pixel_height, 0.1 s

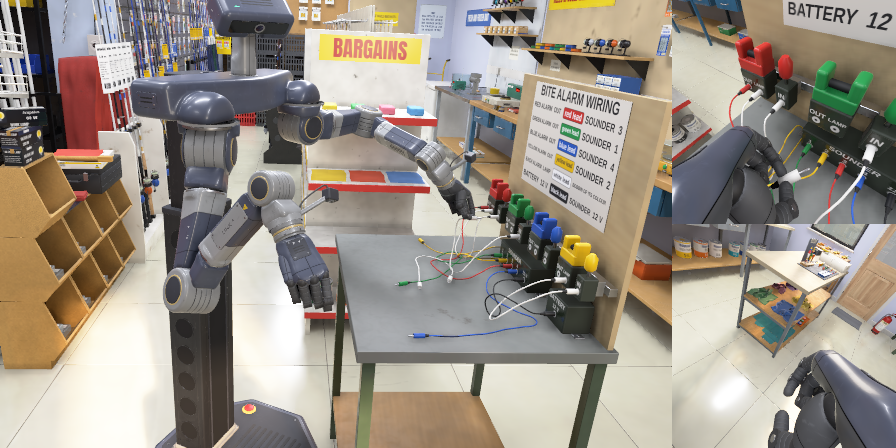R -2 478 900, 24 97 9, 35 0 -94, 8, tips 17 30 106, 18 63 108, 7 44 74, -10 40 66, -21 39 60. L 425 515 1542, 35 85 -39, -52 -17 -84, 1, tips 18 -35 106, 19 -56 108, 7 -46 62, -10 -44 55, -22 -42 51. Base. Camera 661, 2 33 94, 100 -5 0

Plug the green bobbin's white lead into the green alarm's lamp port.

R321305184500500500501t500500500i500500500m500500500r500500500l501500499 L475221145499482500499t501490495i502509494m500500500r500500500l500500500 B500500500
